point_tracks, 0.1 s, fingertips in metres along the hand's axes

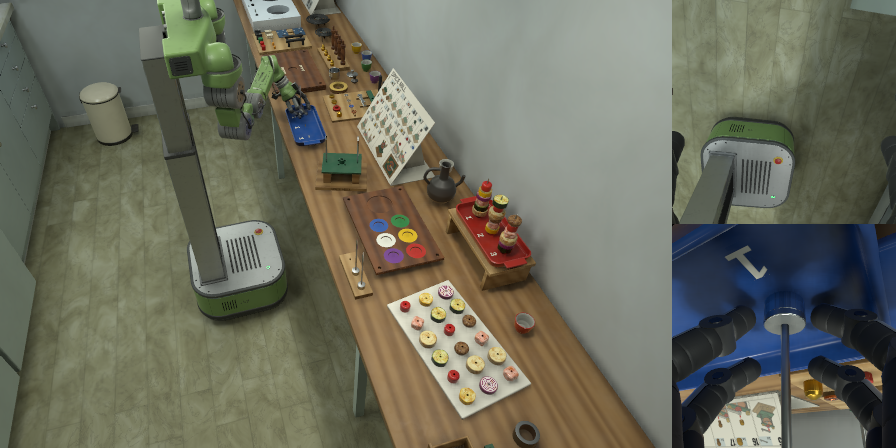R -147 -512 2279, 55 67 49, 23 -69 69, 32, tips 18 -24 147, 18 24 147, -18 23 147, -18 -23 146. L -631 -853 2549, 0 70 71, 92 -27 27, 126, tips 18 74 147, 18 -74 147, -18 -74 147, -18 74 147. Base. Camera 2141, 0 -70 -71
0: (286.8, 89.2, 2.220)
1: (301.0, 113.5, 2.261)
2: (304.1, 107.4, 2.297)
3 thumb: (0.018, -0.024, 0.147)
4 index: (0.018, 0.024, 0.147)
5 middle: (-0.018, 0.023, 0.147)
6 ring: (-0.018, -0.023, 0.146)
10: (206.7, 32.4, 2.464)
11: (225.1, 52.8, 2.569)
12: (196.6, 58.0, 2.530)
13 thumb: (0.018, 0.074, 0.147)
14 index: (0.018, -0.074, 0.147)
15 middle: (-0.018, -0.074, 0.147)
16 ring: (-0.018, 0.074, 0.147)
base: (0.000, 0.000, 0.000)

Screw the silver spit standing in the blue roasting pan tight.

0: (286.6, 90.2, 2.216)
1: (302.3, 112.9, 2.266)
2: (303.7, 108.0, 2.295)
3 thumb: (0.018, -0.017, 0.147)
4 index: (0.018, 0.017, 0.147)
5 middle: (-0.018, 0.017, 0.147)
6 ring: (-0.018, -0.017, 0.146)
